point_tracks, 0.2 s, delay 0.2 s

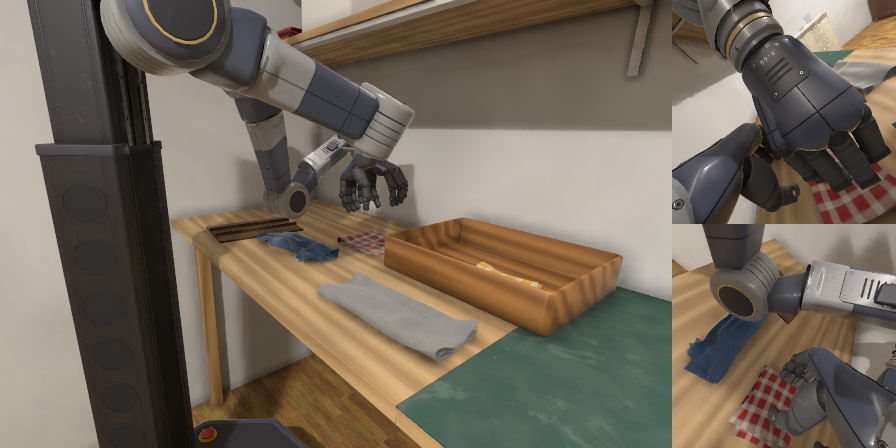R 56 -46 921, 14 99 7, -61 4 79, 43, tips 15 18 124, 21 76 125, 4 76 125, -13 77 122, -27 78 110. L 134 -59 973, 15 99 7, -61 4 79, 43, tips 15 -18 124, 21 -76 126, 4 -76 125, -13 -77 122, -28 -78 109. Base. Camera 1070, 1 -96 -27
0: (350.1, 158.4, 0.913)
1: (365.0, 204.2, 0.896)
2: (348.8, 206.1, 0.946)
3: (0.015, 0.018, 0.124)
4: (0.021, 0.076, 0.125)
5: (0.004, 0.076, 0.125)
6: (-0.013, 0.077, 0.122)
7: (-0.027, 0.078, 0.110)
10: (378.0, 156.9, 0.965)
11: (376.3, 202.1, 0.998)
12: (393.0, 200.0, 0.948)
13: (0.015, -0.018, 0.124)
14: (0.021, -0.076, 0.126)
15: (0.004, -0.076, 0.125)
16: (-0.013, -0.077, 0.122)
17: (-0.028, -0.078, 0.109)
base: (0.000, 0.000, 0.000)

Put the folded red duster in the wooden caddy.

0: (337.0, 161.4, 0.958)
1: (351.3, 205.0, 0.941)
2: (336.5, 206.8, 0.991)
10: (364.5, 159.7, 1.009)
11: (363.4, 203.0, 1.042)
12: (378.8, 200.9, 0.992)
17: (-0.027, -0.079, 0.109)
